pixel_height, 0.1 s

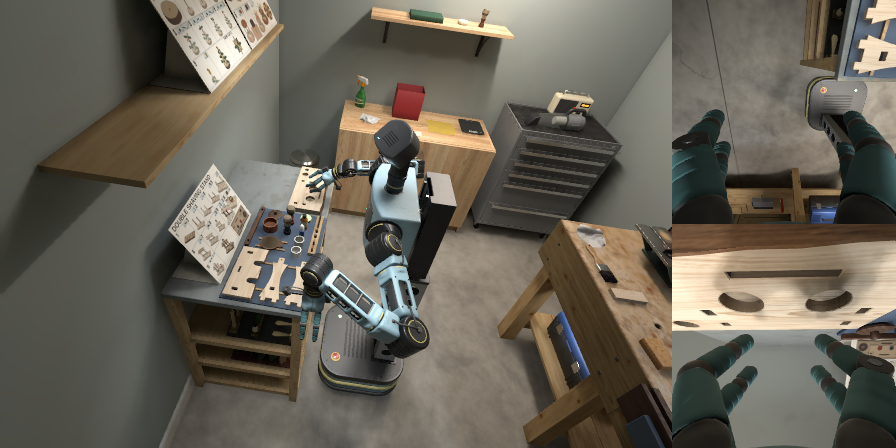R -10 1067 1457, -80 59 12, -14 0 -99, 59, tips 19 -37 131, 19 38 131, -19 37 131, -19 -37 131. L 26 937 604, 0 100 0, 10 0 99, 112, tips 19 66 131, 19 -66 131, -19 -66 131, -19 66 131. Base. Camera 1155, 7 67 74, 99 -11 0

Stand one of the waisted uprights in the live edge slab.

R307181105500500500487t500507499i500489499m500489499r500511499 L311316218500500500500 B500500500
